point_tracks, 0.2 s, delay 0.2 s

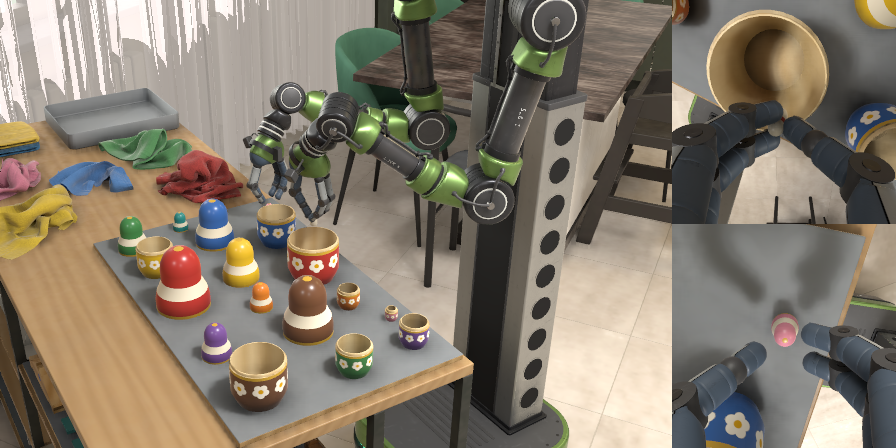R -162 -71 2070, 0 88 47, 69 -34 64, 25, tips 0 -21 146, 12 21 147, -12 21 147. L -52 -26 1803, 2 88 47, -84 -24 49, 0, tips 0 8 146, 12 -9 147, -12 -10 147. Base. Camera 977, 0 -88 -47
0: (265.7, 147.3, 2.013)
1: (260.6, 196.6, 2.055)
2: (274.3, 190.6, 2.084)
3: (0.000, -0.021, 0.146)
4: (0.012, 0.021, 0.147)
5: (-0.012, 0.021, 0.147)
10: (308.3, 157.9, 1.747)
11: (306.3, 209.4, 1.808)
12: (314.2, 211.7, 1.799)
13: (0.000, 0.008, 0.146)
14: (0.012, -0.009, 0.147)
15: (-0.012, -0.010, 0.147)
base: (0.000, 0.000, 0.000)

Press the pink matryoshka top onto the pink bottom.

0: (265.7, 147.2, 2.014)
1: (260.5, 196.5, 2.055)
2: (274.3, 190.5, 2.084)
3: (0.000, -0.021, 0.145)
4: (0.012, 0.021, 0.146)
5: (-0.012, 0.021, 0.146)
10: (343.9, 175.9, 1.668)
11: (341.1, 229.7, 1.728)
12: (350.5, 231.0, 1.722)
13: (0.000, 0.005, 0.145)
14: (0.012, -0.008, 0.146)
15: (-0.012, -0.008, 0.146)
